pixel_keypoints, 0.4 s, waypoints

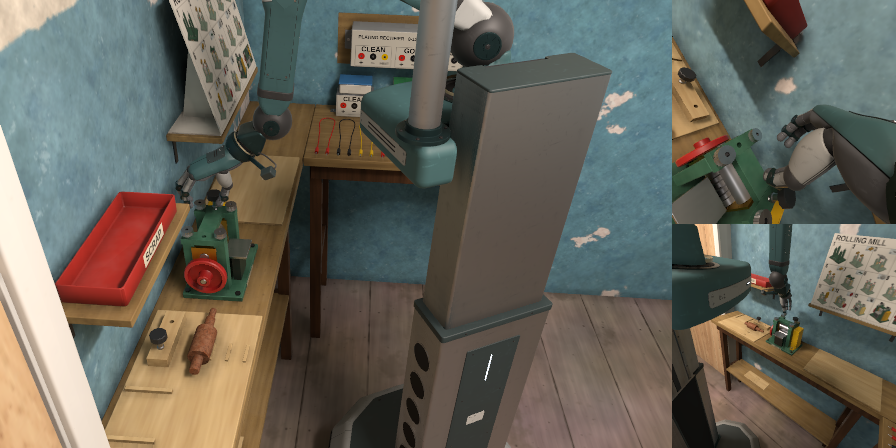R -276 -49 1220, -23 69 68, -95 -2 -30, 45, tips 15 17 124, 24 77 125, 6 77 125. Base. Camera 890, 2 -81 -58

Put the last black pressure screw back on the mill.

R367448461375516463340516453t500500500i500500500m500500500 B500500500
